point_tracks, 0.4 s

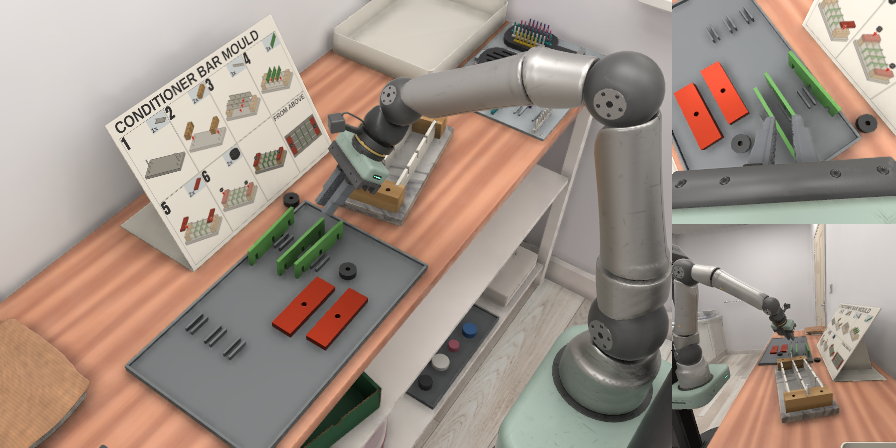R -16 -36 1334, -56 73 39, -42 -66 62, 16. Camera 1062, 0 -69 -72
0: (365.6, 149.3, 1.287)
1: (330.1, 209.3, 1.323)
2: (321.4, 195.8, 1.345)

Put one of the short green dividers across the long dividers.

0: (343.3, 165.0, 1.305)
1: (322.0, 231.9, 1.327)
2: (306.8, 221.6, 1.344)
